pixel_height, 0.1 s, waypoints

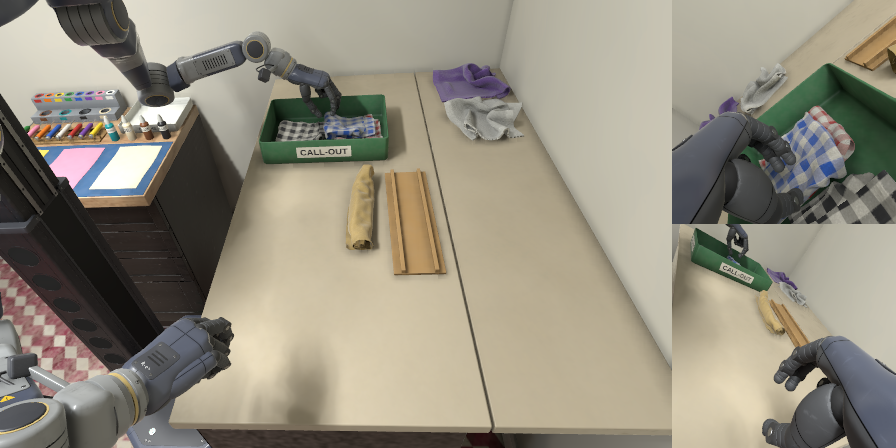R -214 518 281, 13 93 34, 55 -35 76, 38, tips 15 20 124, 24 73 126, 7 73 125, -10 40 66, -21 39 60. L -67 566 1026, 25 97 -4, -96 25 10, 24, tips 15 -27 124, 24 -66 126, 6 -67 125, -10 -40 66, -21 -39 60. Base. Camera 641, -5 70 72, 100 7 0

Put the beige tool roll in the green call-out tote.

R205358123500500500501t500500500m500500500r500500500l500500500 L323107087500500500499t500501500i500499500r500500499l500500500 B500500500
